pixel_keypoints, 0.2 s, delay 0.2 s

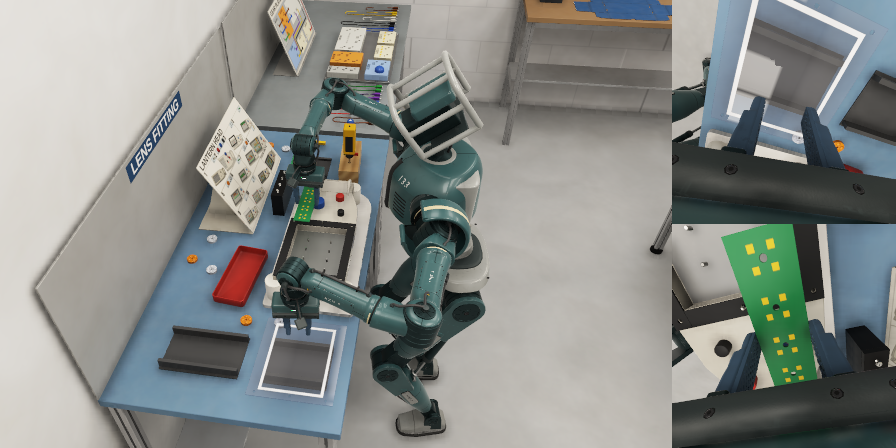R -90 -74 1834, 2 73 68, -99 -10 13, 49. L -94 263 1471, 1 73 69, -100 -1 3, 38. Base. Camera 1364, -2 -73 -68

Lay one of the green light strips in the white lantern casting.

R466457471477505473459502472 L459610499450655500473656500 B500500500
